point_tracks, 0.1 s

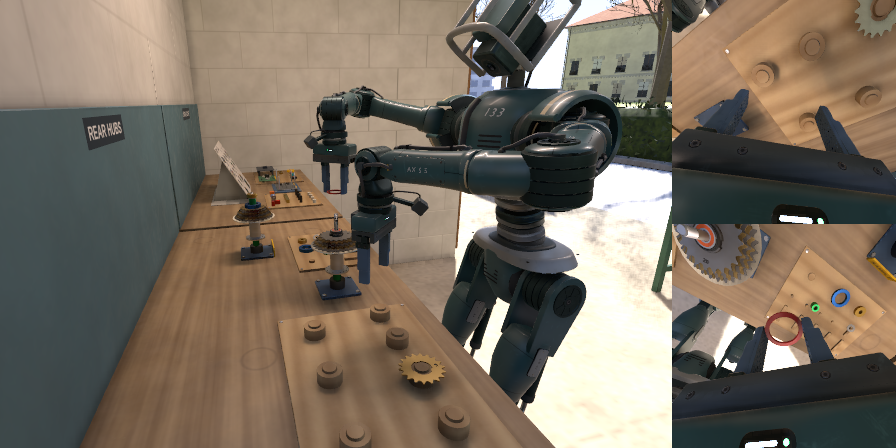R -2 -96 1066, 2 95 30, -85 -14 50, 44. L 77 88 782, 2 95 30, -49 27 -83, 85. Base. Camera 453, -2 -95 -30
0: (333.4, 143.0, 1.030)
1: (344.3, 188.9, 1.051)
2: (324.5, 186.6, 1.082)
10: (374.1, 209.2, 0.746)
11: (362.3, 277.4, 0.738)
12: (383.6, 258.0, 0.826)
base: (0.000, 0.000, 0.000)

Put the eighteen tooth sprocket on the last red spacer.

0: (333.5, 143.0, 0.977)
1: (343.3, 191.2, 0.999)
2: (325.5, 189.1, 1.026)
10: (386.8, 227.0, 0.707)
11: (374.2, 299.1, 0.700)
12: (395.8, 276.5, 0.787)
